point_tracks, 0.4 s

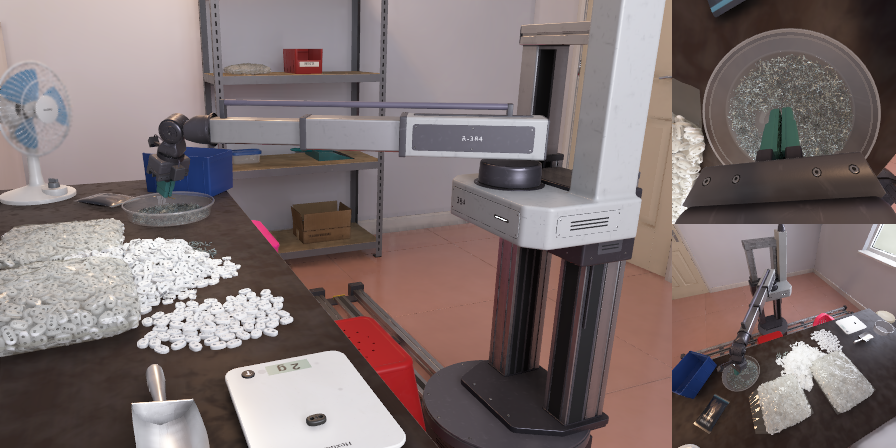R -462 -91 1543, -30 82 49, 61 -23 76, 2. Base. Camera 1150, 0 -96 -29
0: (170.4, 149.9, 1.485)
1: (160.1, 190.0, 1.535)
2: (166.8, 188.5, 1.552)
base: (0.000, 0.000, 0.000)

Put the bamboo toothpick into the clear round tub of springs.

0: (171.7, 165.6, 1.497)
1: (161.6, 204.9, 1.548)
2: (167.9, 203.3, 1.563)
